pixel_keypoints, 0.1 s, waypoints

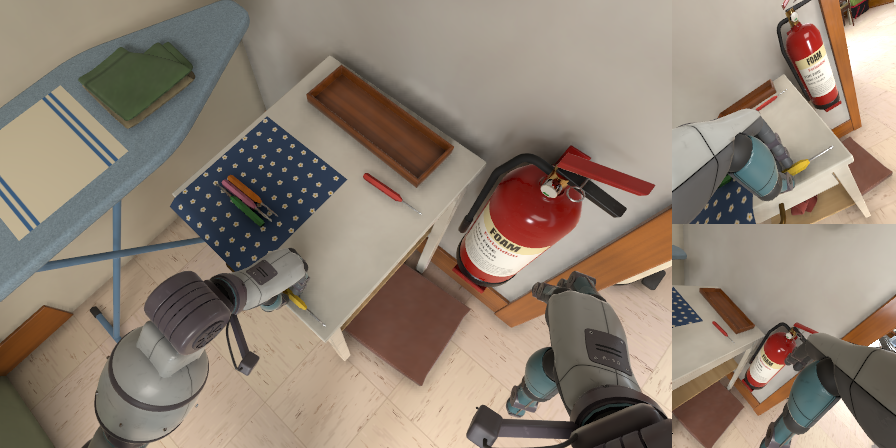R 238 146 497, 6 36 93, 41 -86 31, 119, tips 21 -14 152, 30 130 154, 6 130 154. L -84 122 770, 8 35 93, -65 73 -22, 9, tips 21 -37 154, 30 -66 155, 6 -67 155. Base. Camera 782, -6 -37 -93

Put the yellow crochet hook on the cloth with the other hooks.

R746661500681766499710602500t500500500i500500500m500500500 L437565473448597478455585476t501493499i500504499m500502499 B500500500
